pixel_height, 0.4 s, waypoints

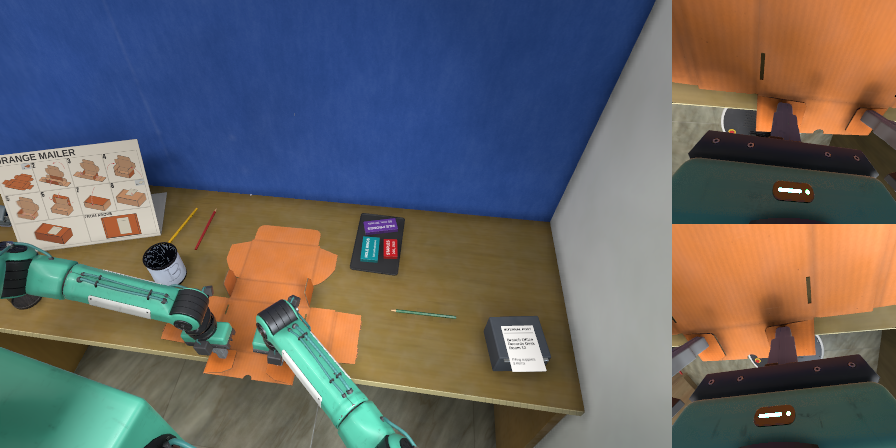R -182 1073 488, -12 99 3, 98 12 -15, 0. L -327 1074 510, 13 99 -2, 98 -13 -17, 0. Base. Camera 1094, -3 76 65, 100 4 0

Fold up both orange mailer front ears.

R278357033499500502501 L219348038499500498500 B500500500
